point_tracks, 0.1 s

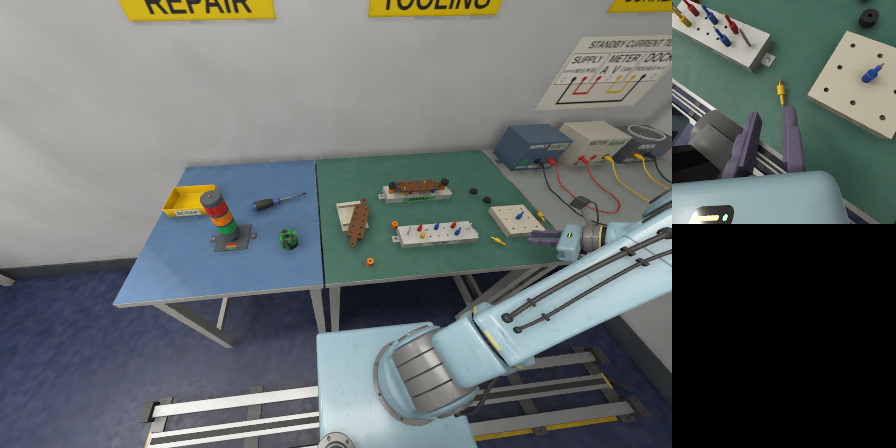R 564 30 628, -57 -4 82, 70 -55 46, 25. Base. Camera 585, 0 -64 -77
0: (602.3, 237.5, 0.530)
1: (533.7, 238.3, 0.618)
2: (538.3, 229.1, 0.639)
base: (0.000, 0.000, 0.000)

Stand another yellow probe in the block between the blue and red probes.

0: (594.8, 238.0, 0.540)
1: (528.3, 238.7, 0.628)
2: (533.1, 229.7, 0.649)
